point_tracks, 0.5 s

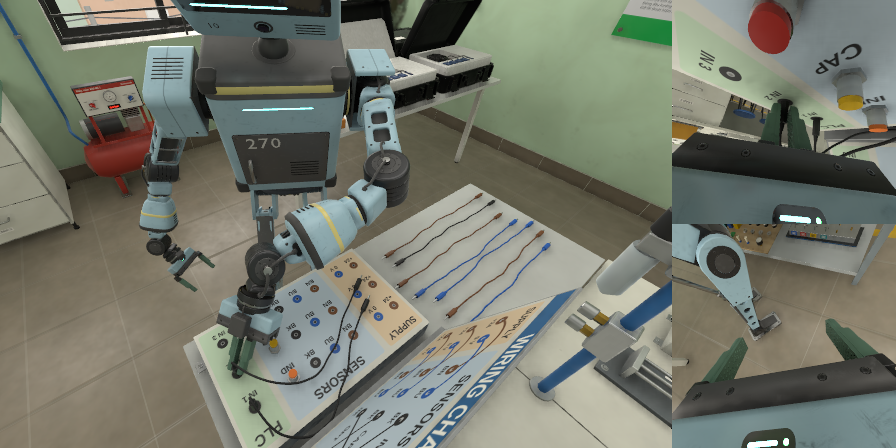R -542 215 1253, 64 67 38, -32 68 -66, 110. L -191 274 598, -27 96 9, 92 28 -26, 12. Base. Camera 1512, 3 -73 -69
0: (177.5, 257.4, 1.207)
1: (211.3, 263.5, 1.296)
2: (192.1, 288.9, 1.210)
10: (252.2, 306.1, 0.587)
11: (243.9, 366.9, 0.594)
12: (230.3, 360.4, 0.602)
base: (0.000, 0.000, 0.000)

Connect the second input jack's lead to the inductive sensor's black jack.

0: (177.5, 257.3, 1.207)
1: (211.3, 263.5, 1.296)
2: (192.1, 288.8, 1.210)
10: (252.2, 305.3, 0.587)
11: (247.7, 368.0, 0.592)
12: (226.8, 357.9, 0.605)
